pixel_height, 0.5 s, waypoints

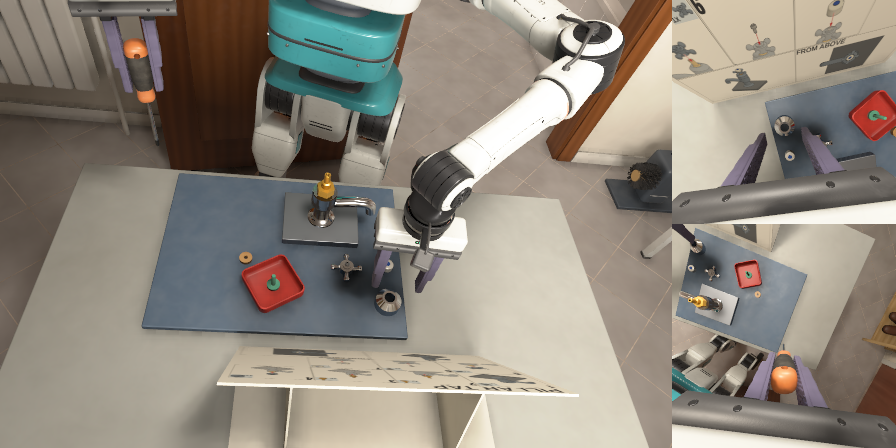R -233 501 621, 0 100 0, -97 0 -23, 32. L 195 712 424, 0 100 1, -100 0 8, 64. Base. Camera 811, 10 79 60, 99 -12 0

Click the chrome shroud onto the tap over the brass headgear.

R142080310500500500468 L388300029499490500500 B500500500
